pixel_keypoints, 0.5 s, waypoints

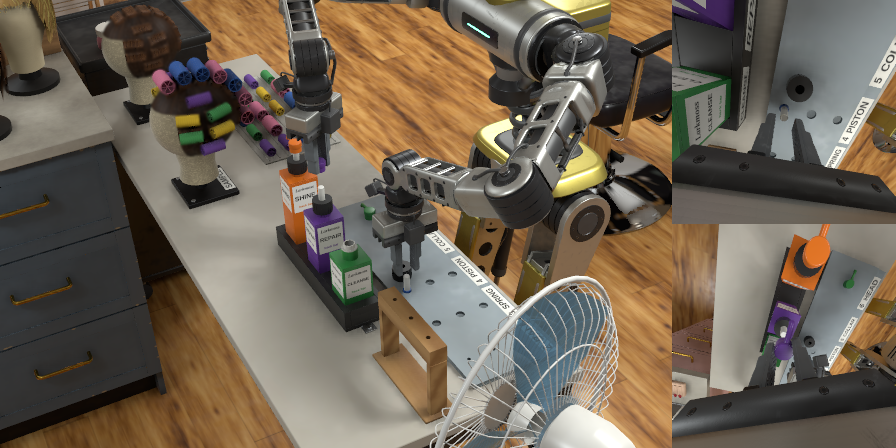R -31 -111 1808, 7 82 57, 56 -51 66, 23. L 131 77 1863, 7 82 56, 90 -29 33, 25. Base. Camera 1979, -7 -82 -57

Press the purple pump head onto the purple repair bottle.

R479347511480437515487429507 L567481500 B500500500
